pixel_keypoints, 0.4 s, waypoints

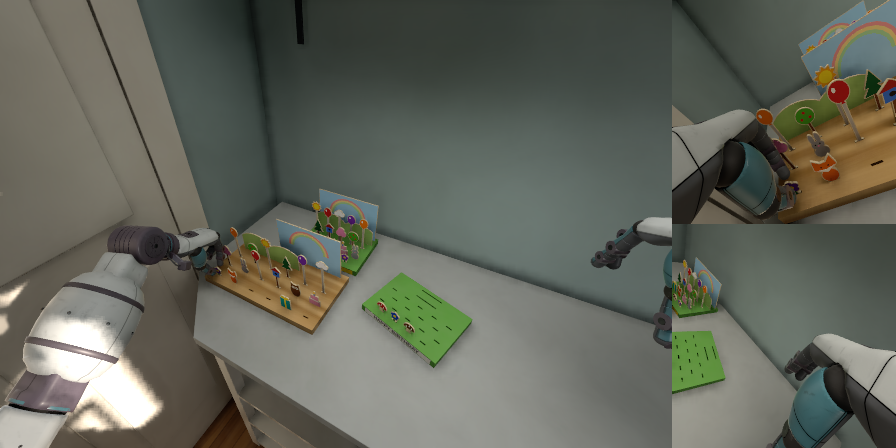R 444 102 462, 0 80 61, 13 -60 79, 119, tips 21 -14 152, 30 130 154, 6 130 155. L -343 117 876, 6 68 73, -32 70 -63, 2, tips 21 -41 154, 24 -74 155, 9 -54 92. Base. Head 7 37. Camera 684, 0 -79 -61

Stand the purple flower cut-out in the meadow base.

R847507500 L364524507377570504383557510t500499500i500500500m500500500 B500500500
